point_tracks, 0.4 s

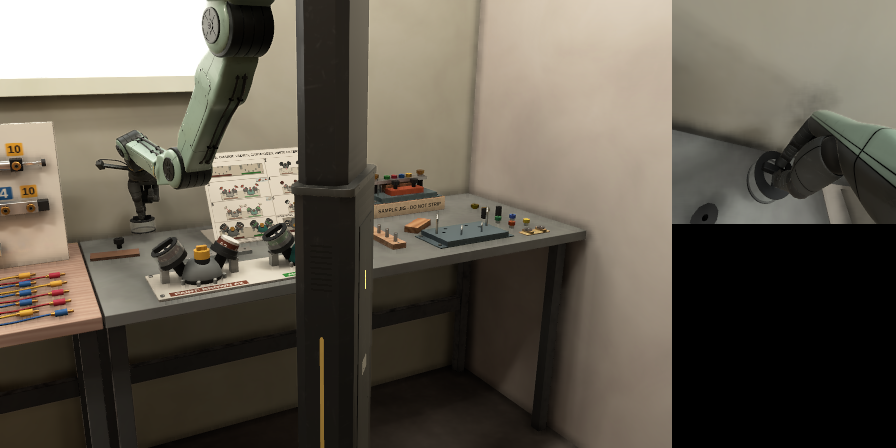R -603 -35 1906, 0 96 27, -6 -27 96, 0, tips 19 41 149, 22 67 151, 8 52 79, -13 50 70. Base. Camera 568, 0 -96 -27
0: (138.1, 173.9, 1.873)
1: (140.8, 212.6, 1.896)
2: (142.4, 211.0, 1.915)
3: (0.019, 0.041, 0.149)
4: (0.022, 0.067, 0.151)
5: (0.008, 0.052, 0.079)
6: (-0.013, 0.050, 0.070)
base: (0.000, 0.000, 0.000)

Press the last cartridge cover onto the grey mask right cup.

0: (139.2, 170.9, 1.865)
1: (141.9, 209.8, 1.888)
2: (143.5, 208.2, 1.908)
3: (0.020, 0.051, 0.146)
4: (0.024, 0.056, 0.147)
5: (0.008, 0.053, 0.077)
6: (-0.013, 0.051, 0.067)
